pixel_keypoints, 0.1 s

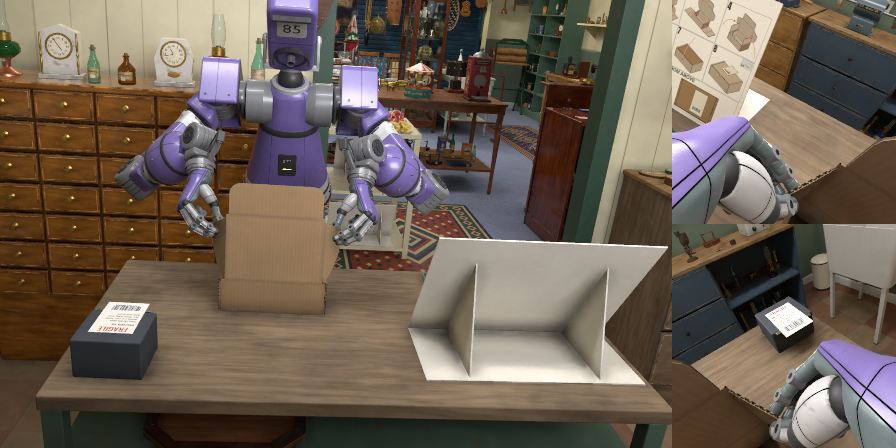R -258 10 1309, 58 82 -4, -67 45 -59, 1, tips 15 40 124, 24 55 125, 7 56 125, -10 43 56. L 1 25 1319, -67 74 -8, -65 -53 55, 1, tips 15 -40 124, 23 -55 125, 6 -57 125, -10 -42 56. Base. Camera 630, 7 -94 -33

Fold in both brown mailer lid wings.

R355435506386502498381506502t502516494i499492497m499491496r500500500 L530452505493512498499517502t502484494i498508497m499510496r500500500 B500500500
